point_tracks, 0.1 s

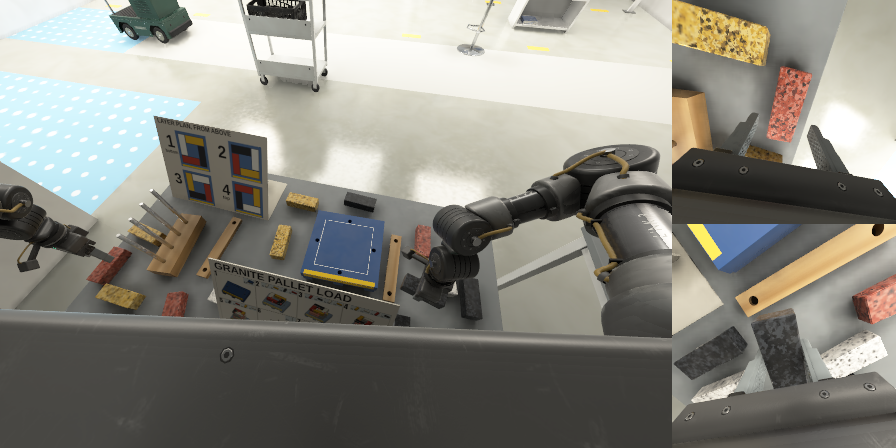R 243 187 646, 0 52 86, 48 -75 46, 45. L -745 99 700, 0 52 86, -97 -21 13, 68. Base. Camera 726, 0 -52 -86
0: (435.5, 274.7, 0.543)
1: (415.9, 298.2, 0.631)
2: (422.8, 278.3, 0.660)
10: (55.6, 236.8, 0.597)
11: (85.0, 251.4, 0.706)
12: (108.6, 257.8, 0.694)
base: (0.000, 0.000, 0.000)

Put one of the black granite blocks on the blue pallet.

0: (428.4, 265.8, 0.537)
1: (408.7, 288.3, 0.628)
2: (417.8, 273.3, 0.651)
10: (55.5, 238.2, 0.598)
11: (84.9, 252.5, 0.706)
12: (108.4, 259.0, 0.695)
